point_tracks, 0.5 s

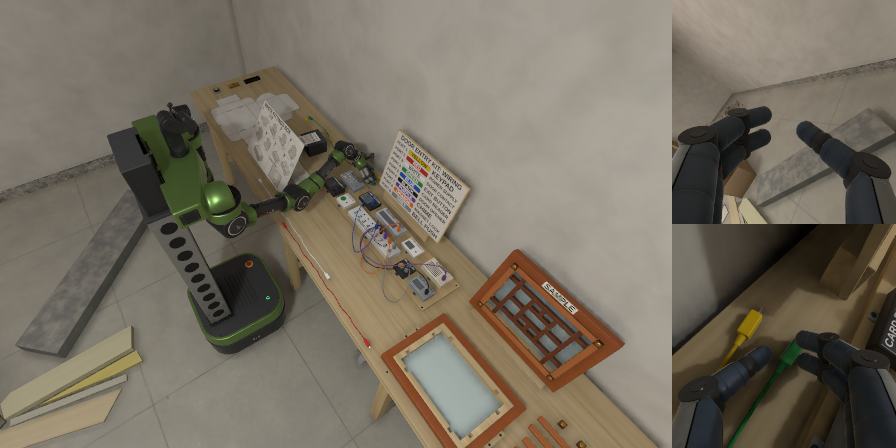R 191 -228 1881, 58 76 30, -32 55 -78, 21, tips 0 -19 145, 12 19 146, -12 19 147. L -983 -552 1987, -96 7 25, 25 -6 97, 22, tips 0 20 145, 12 -20 147, -12 -19 147. Base. Camera 1360, 0 -62 -79
0: (359.3, 159.4, 1.845)
1: (373.3, 176.7, 1.897)
2: (371.4, 180.3, 1.865)
3: (0.000, -0.019, 0.145)
4: (0.012, 0.019, 0.146)
5: (-0.012, 0.019, 0.147)
10: (172.2, 117.8, 1.956)
11: (156.1, 121.9, 2.007)
12: (150.5, 120.3, 1.966)
13: (0.000, 0.020, 0.145)
14: (0.012, -0.020, 0.147)
15: (-0.012, -0.019, 0.147)
base: (0.000, 0.000, 0.000)

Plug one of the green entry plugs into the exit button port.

0: (359.4, 160.0, 1.849)
1: (373.2, 177.3, 1.900)
2: (371.4, 180.9, 1.869)
3: (0.000, -0.018, 0.146)
4: (0.012, 0.017, 0.146)
5: (-0.012, 0.016, 0.147)
10: (172.3, 117.8, 1.956)
11: (156.2, 121.9, 2.007)
12: (150.5, 120.3, 1.966)
13: (0.000, 0.019, 0.145)
15: (-0.012, -0.020, 0.147)
